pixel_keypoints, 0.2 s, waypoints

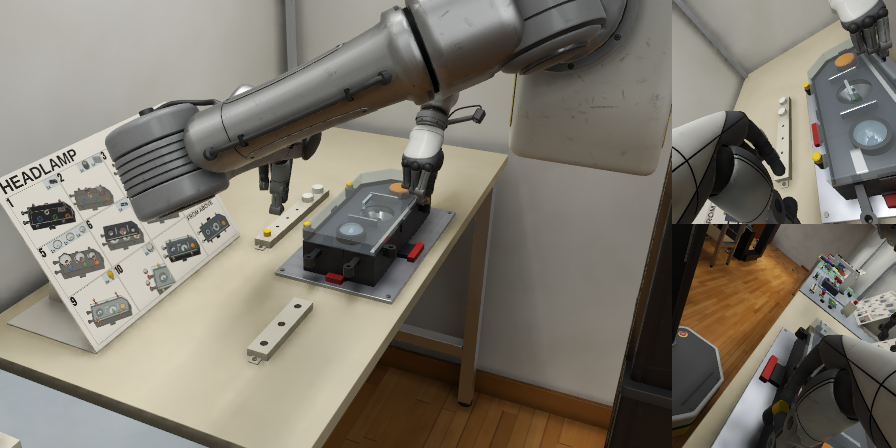R 175 -45 1416, -3 91 41, -42 36 -83, 1, tips 18 38 120, 20 63 122, 7 49 68, -11 47 61. L -96 -31 1241, 1 88 47, -7 47 -88, 14, tips 16 -30 122, 18 -72 123, 7 -47 80, -11 -43 71. Base. Camera 694, -1 -88 -47

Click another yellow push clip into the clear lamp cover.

R590385501588468501585472504t503525490i504477487m500500500r500500500 L442376501443478501446466501t500500500i500500500m500500500r500500500
